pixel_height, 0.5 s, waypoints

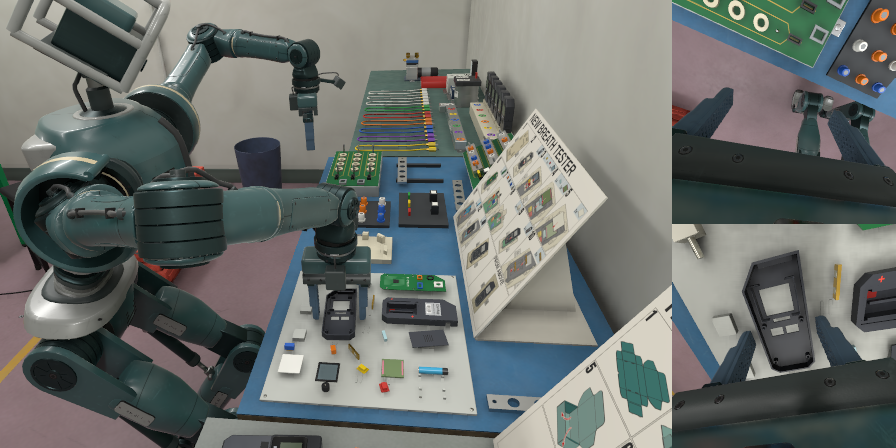R -19 550 673, 0 100 0, 100 0 -6, 70. L -86 421 1221, 0 100 0, 6 0 -100, 110. Base. Camera 567, -2 49 87, 100 5 0

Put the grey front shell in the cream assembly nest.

R338310017500500500483 B500500500
